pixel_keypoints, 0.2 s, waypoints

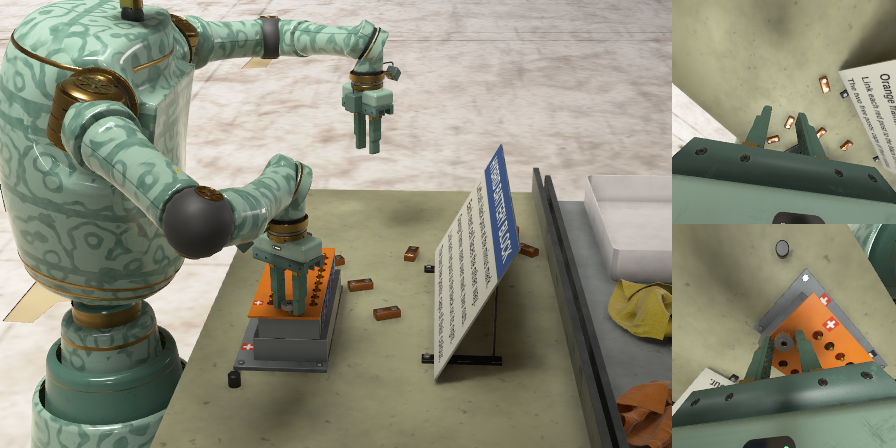R -76 129 1712, 2 93 38, -78 -23 59, 32. L 64 -160 2136, 2 93 37, 59 29 -76, 35. Base. Camera 875, -2 -93 -38

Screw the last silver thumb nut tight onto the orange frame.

R450514500469613512437619488 L530295500539386500522376500 B500500501
